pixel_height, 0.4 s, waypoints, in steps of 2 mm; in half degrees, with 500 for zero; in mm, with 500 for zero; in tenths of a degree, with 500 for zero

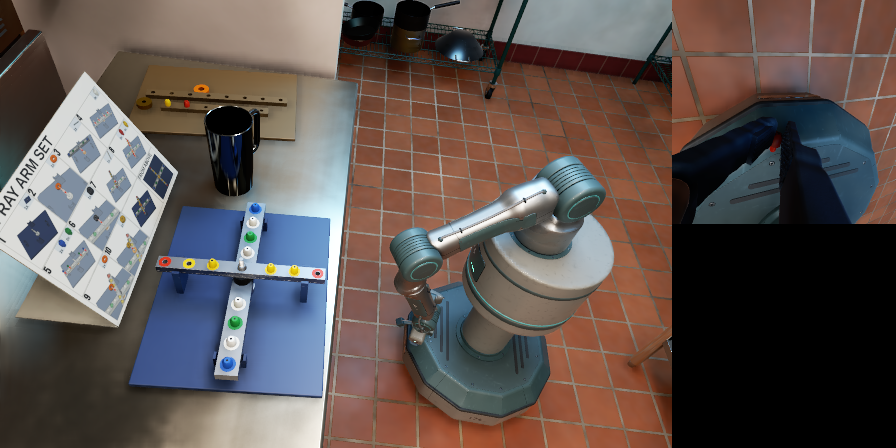R 438 1560 835, 12 96 26, 38 -29 88, 11. Base. Camera 1777, 7 76 64, 100 -10 0

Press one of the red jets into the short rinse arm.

R416331114500500500499 B500500500
